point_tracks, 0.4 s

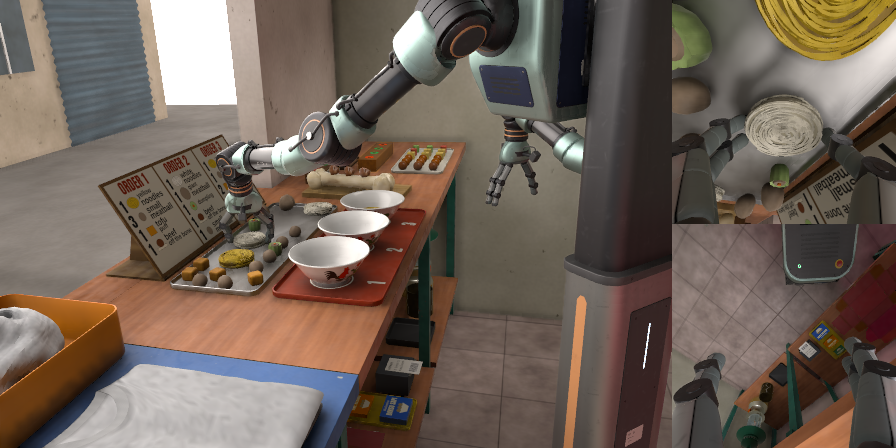R 472 -78 1537, 6 94 33, -88 20 -42, 126, tips 0 -75 146, 12 74 147, -12 74 147. L -223 32 1494, 4 77 63, -100 7 -2, 79, tips 0 49 146, 12 -47 147, -12 -47 147. Base. Camera 1380, -5 -94 -33
0: (514.6, 149.1, 1.497)
1: (532.7, 188.7, 1.568)
2: (491.3, 198.6, 1.506)
3: (0.000, -0.075, 0.146)
4: (0.012, 0.074, 0.147)
5: (-0.012, 0.074, 0.147)
10: (241.9, 198.5, 1.418)
11: (229.4, 236.8, 1.493)
12: (267.7, 234.3, 1.495)
13: (0.000, 0.049, 0.146)
14: (0.012, -0.047, 0.147)
15: (-0.012, -0.047, 0.147)
base: (0.000, 0.000, 0.000)

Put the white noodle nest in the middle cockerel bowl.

0: (514.7, 149.1, 1.497)
1: (532.8, 188.7, 1.568)
2: (491.4, 198.5, 1.506)
10: (241.9, 194.0, 1.414)
11: (232.4, 232.5, 1.489)
12: (264.7, 230.3, 1.490)
13: (0.000, 0.043, 0.146)
14: (0.012, -0.041, 0.147)
15: (-0.012, -0.044, 0.147)
